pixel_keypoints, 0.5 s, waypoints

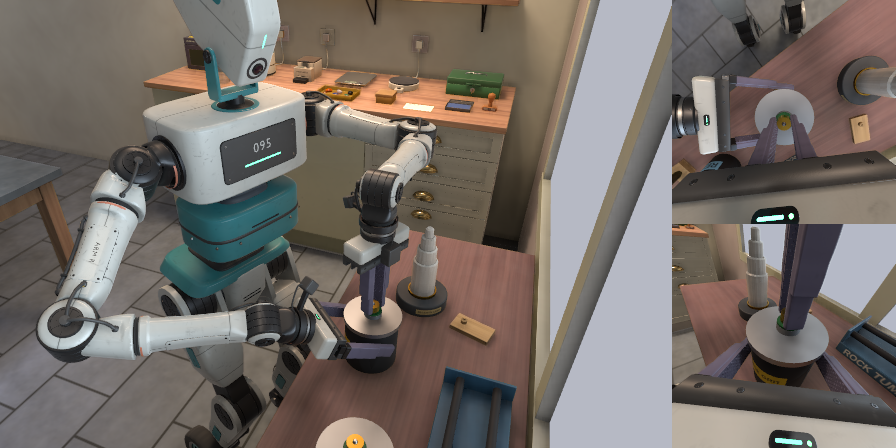R 74 222 977, 78 18 60, 46 48 -75, 109. L 74 158 937, -1 84 54, 74 -36 57, 25. Base. Camera 779, 0 -85 -53

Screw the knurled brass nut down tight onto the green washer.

R489653500520630498550687503 L539544499551617486522618511 B500500500
